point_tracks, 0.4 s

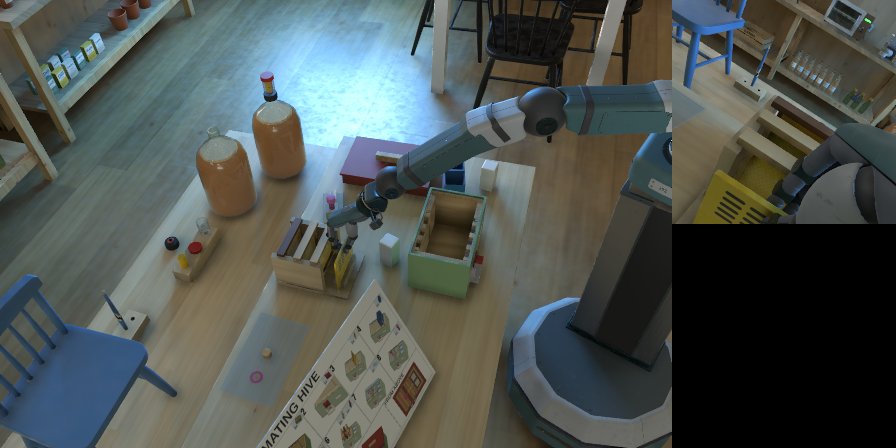R 17 61 1503, 1 82 58, -94 -20 29, 1, tips 15 39 124, 21 55 125, 4 56 125. Base. Camera 2065, -8 -67 -74
0: (341.5, 207.4, 1.434)
1: (345.6, 247.9, 1.500)
2: (337.7, 246.2, 1.506)
3: (0.015, 0.039, 0.124)
4: (0.021, 0.055, 0.125)
5: (0.004, 0.056, 0.125)
base: (0.000, 0.000, 0.000)

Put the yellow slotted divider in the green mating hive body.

0: (340.8, 200.6, 1.416)
1: (344.7, 241.8, 1.483)
2: (337.2, 240.2, 1.488)
3: (0.016, 0.054, 0.120)
4: (0.020, 0.045, 0.122)
5: (0.004, 0.051, 0.123)
